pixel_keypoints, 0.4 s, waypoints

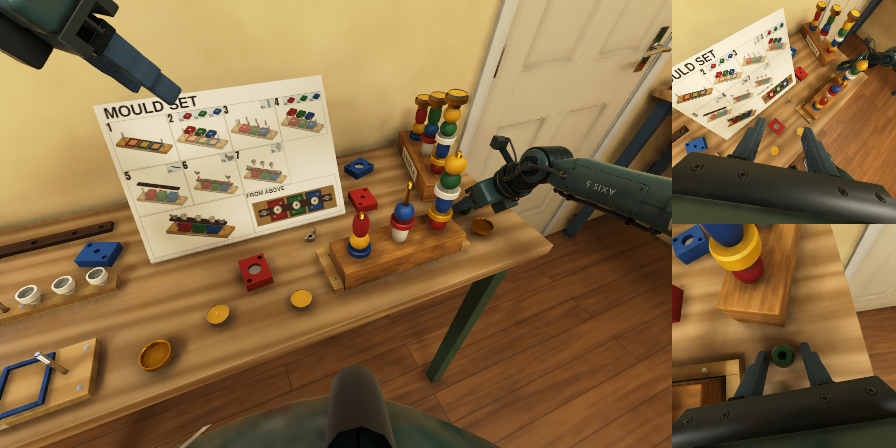R 302 -46 723, -24 25 94, 90 -30 31, 45. L -192 -143 319, 32 24 91, 84 38 -40, 51. Base. Camera 500, 0 -72 -70

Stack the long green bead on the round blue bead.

R668440500622473505637465495 L156127501 B500500500
